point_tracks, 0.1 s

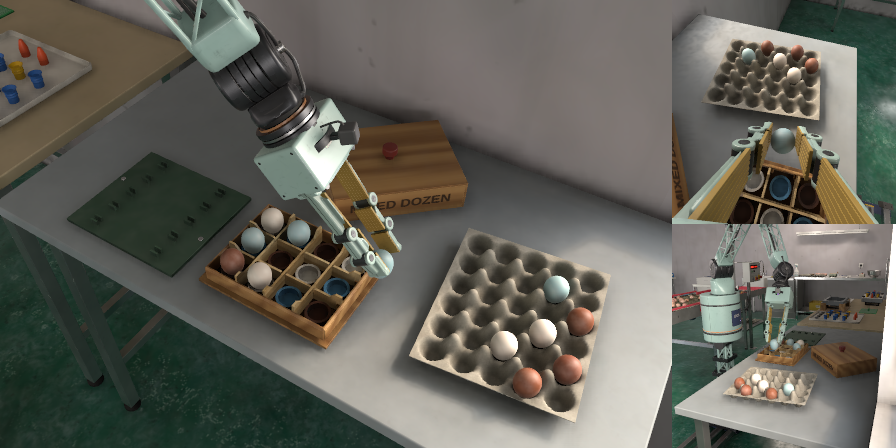R 66 42 994, 53 73 44, -41 67 -62, 39. Base. Camera 876, 1 -69 -72
0: (336.7, 192.0, 0.941)
1: (384.9, 237.4, 1.012)
2: (370.8, 264.3, 0.976)
base: (0.000, 0.000, 0.000)

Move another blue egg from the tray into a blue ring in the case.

0: (296.6, 191.0, 0.943)
1: (345.2, 239.1, 1.013)
2: (330.5, 263.3, 0.979)
